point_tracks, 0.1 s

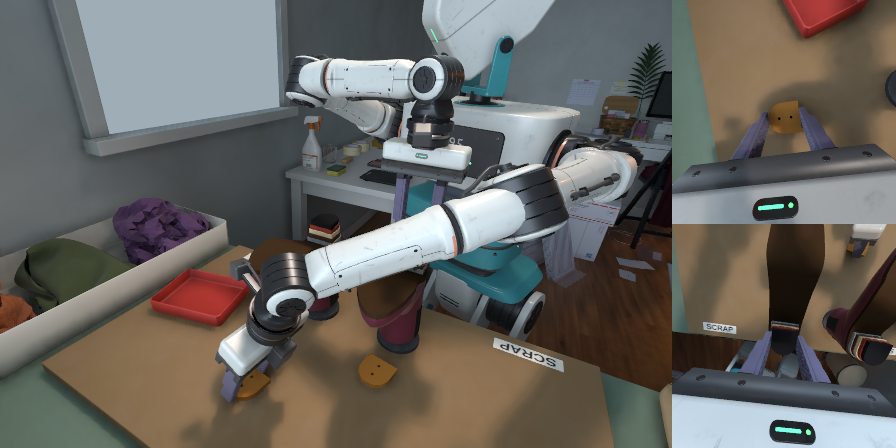R 137 25 606, -3 90 43, -87 -23 43, 45. L -150 256 571, -36 71 61, 58 -34 74, 57. Base. Camera 522, 3 -90 -43
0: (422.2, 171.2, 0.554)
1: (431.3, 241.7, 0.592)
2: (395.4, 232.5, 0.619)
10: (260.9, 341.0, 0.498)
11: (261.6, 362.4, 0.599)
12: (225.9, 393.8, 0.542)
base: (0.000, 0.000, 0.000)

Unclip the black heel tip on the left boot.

0: (422.0, 172.3, 0.554)
1: (438.5, 244.5, 0.587)
2: (388.8, 231.8, 0.626)
10: (260.9, 341.0, 0.498)
11: (258.5, 365.1, 0.594)
12: (229.5, 390.5, 0.548)
